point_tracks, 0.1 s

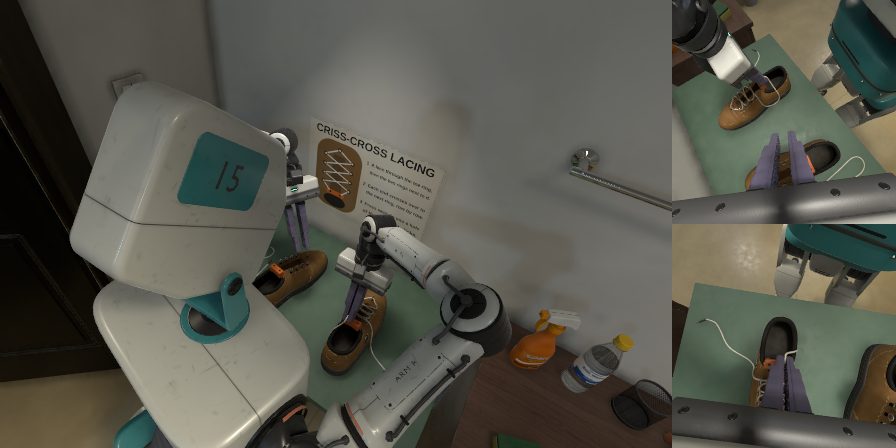R 34 227 904, -23 84 49, -84 -43 34, 3. L -88 53 919, 13 92 37, -86 29 -42, 14. Base. Camera 924, 9 -72 -68
0: (361.2, 277.1, 0.845)
1: (352.5, 316.1, 0.900)
2: (344.6, 311.4, 0.908)
10: (291.9, 199.2, 0.875)
11: (294.1, 245.9, 0.912)
12: (306.2, 241.6, 0.926)
base: (0.000, 0.000, 0.000)

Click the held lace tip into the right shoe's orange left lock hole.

0: (361.2, 277.4, 0.845)
1: (351.9, 316.0, 0.901)
2: (345.1, 311.9, 0.908)
10: (291.7, 199.3, 0.875)
11: (294.0, 246.1, 0.912)
12: (306.1, 241.8, 0.926)
base: (0.000, 0.000, 0.001)
